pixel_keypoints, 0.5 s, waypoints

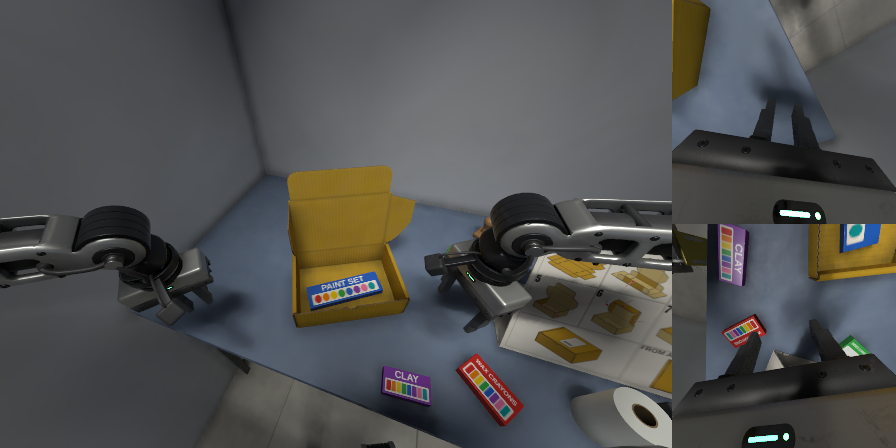R 224 150 413, 0 71 70, -26 -68 69, 68. L -266 149 432, -1 63 77, -89 35 -30, 24. Base. Head -4 45. Camera 543, 0 -71 -70

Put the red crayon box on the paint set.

R651564501636655500606589500 L324571498 B448498553
